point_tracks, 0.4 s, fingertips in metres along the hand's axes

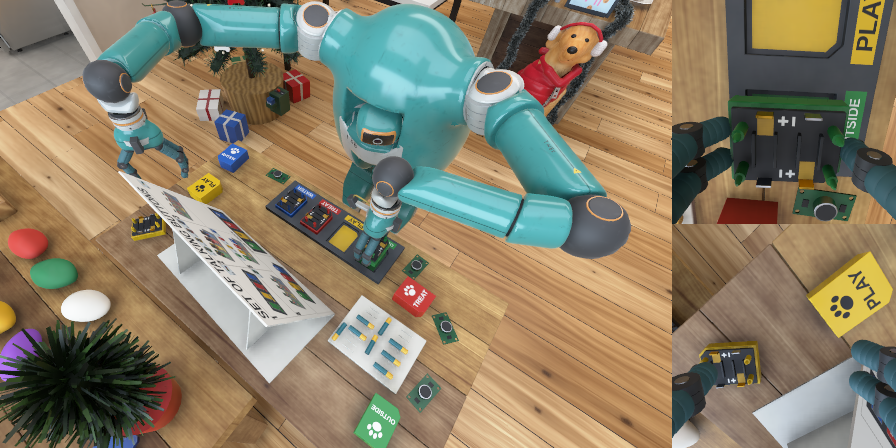R -423 -122 776, -3 58 81, 96 -22 20, 89, tips 0 -54 145, 12 53 147, -12 53 147. L 90 51 760, -5 57 82, 60 -64 48, 71, tips 0 46 146, 12 -42 147, -12 -42 147. Base. Camera 711, 4 -58 -82
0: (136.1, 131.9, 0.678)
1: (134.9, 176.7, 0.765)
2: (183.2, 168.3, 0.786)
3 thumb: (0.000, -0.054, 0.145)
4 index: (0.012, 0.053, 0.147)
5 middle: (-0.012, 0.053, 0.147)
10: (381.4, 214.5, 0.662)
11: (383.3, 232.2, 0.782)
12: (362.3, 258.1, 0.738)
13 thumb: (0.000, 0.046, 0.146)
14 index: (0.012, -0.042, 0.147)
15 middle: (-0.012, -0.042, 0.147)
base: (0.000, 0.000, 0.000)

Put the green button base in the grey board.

0: (136.1, 131.9, 0.678)
1: (134.7, 176.7, 0.765)
2: (183.4, 168.3, 0.786)
3 thumb: (0.000, -0.053, 0.145)
4 index: (0.012, 0.052, 0.147)
5 middle: (-0.012, 0.052, 0.147)
10: (381.0, 221.6, 0.684)
11: (381.5, 239.9, 0.800)
12: (364.2, 261.0, 0.764)
13 thumb: (0.000, 0.031, 0.145)
14 index: (0.012, -0.030, 0.146)
15 middle: (-0.012, -0.030, 0.146)
